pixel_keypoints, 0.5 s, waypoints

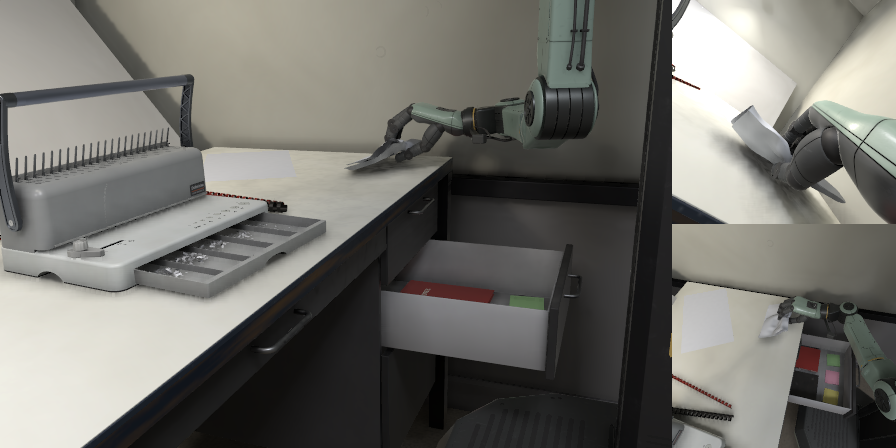R 136 -168 1519, -64 62 46, -67 -74 6, 13, tips 19 39 149, 27 70 150, 5 71 150, -16 66 146. Camera 619, -3 -96 -27

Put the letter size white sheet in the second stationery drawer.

R582328506569406499552392505t500489501i501513501m500513501r500512501
